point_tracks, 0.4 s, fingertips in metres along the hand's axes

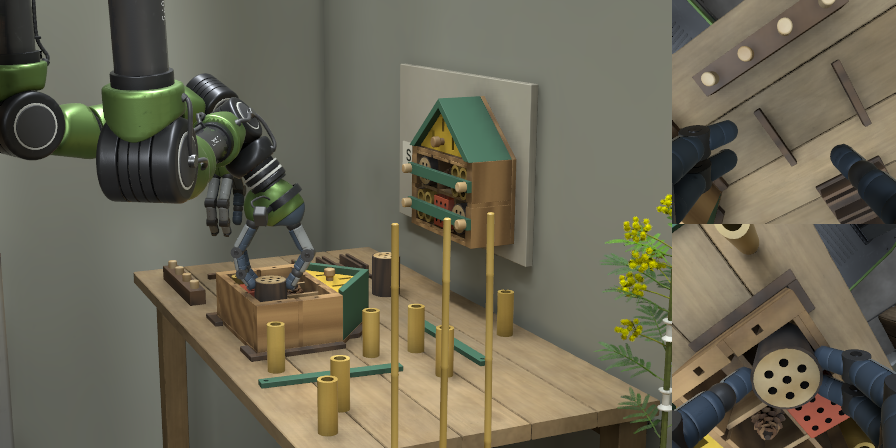R -97 83 1687, -4 97 23, -99 -7 11, 41, tips 0 -29 145, 12 30 147, -12 30 146. L -191 -4 1988, 0 98 22, 26 -21 94, 67, tips 0 43 146, 12 -41 147, -12 -41 147. Base. Camera 555, -1 -98 -22
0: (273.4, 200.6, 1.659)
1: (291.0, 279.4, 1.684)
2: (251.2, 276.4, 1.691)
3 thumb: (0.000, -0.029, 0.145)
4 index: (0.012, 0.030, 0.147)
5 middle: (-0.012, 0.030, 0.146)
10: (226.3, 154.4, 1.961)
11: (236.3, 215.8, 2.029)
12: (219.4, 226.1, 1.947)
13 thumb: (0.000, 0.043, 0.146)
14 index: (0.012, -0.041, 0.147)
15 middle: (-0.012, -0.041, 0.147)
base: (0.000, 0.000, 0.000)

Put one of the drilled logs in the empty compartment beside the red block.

0: (273.3, 208.9, 1.662)
1: (286.2, 287.0, 1.687)
2: (255.9, 284.7, 1.692)
3 thumb: (0.000, -0.015, 0.141)
4 index: (0.012, 0.017, 0.144)
5 middle: (-0.012, 0.017, 0.144)
10: (226.4, 154.4, 1.962)
11: (236.4, 215.7, 2.029)
12: (219.4, 226.1, 1.947)
14 index: (0.012, -0.042, 0.147)
15 middle: (-0.012, -0.042, 0.147)
